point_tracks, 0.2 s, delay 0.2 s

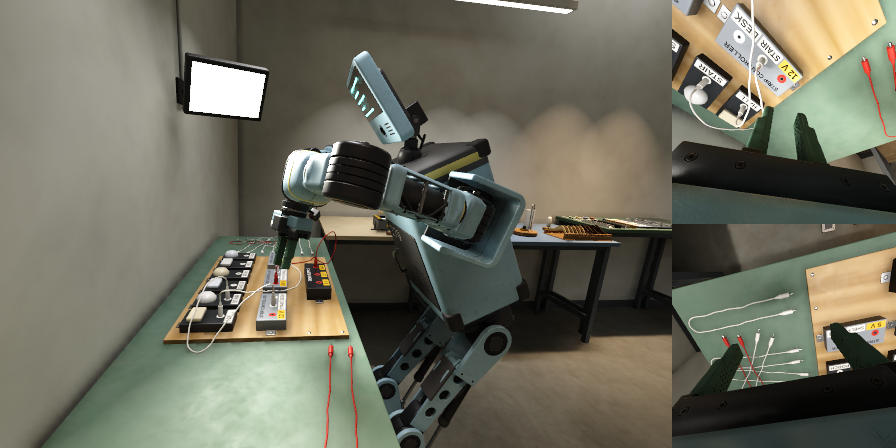R -114 -87 1444, -5 98 21, 14 21 -97, 110. L -135 95 821, -24 97 5, 65 20 -73, 27. Base. Camera 443, 5 -98 -21
0: (310.0, 175.8, 1.419)
1: (308.1, 201.1, 1.507)
2: (310.1, 205.7, 1.381)
10: (292.4, 214.4, 0.815)
11: (286.2, 263.8, 0.803)
12: (276.1, 258.4, 0.838)
base: (0.000, 0.000, 0.000)

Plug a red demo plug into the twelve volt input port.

0: (310.0, 175.8, 1.419)
1: (308.2, 201.1, 1.507)
2: (310.1, 205.7, 1.381)
10: (299.4, 221.4, 0.713)
11: (310.2, 273.7, 0.740)
12: (293.9, 268.8, 0.764)
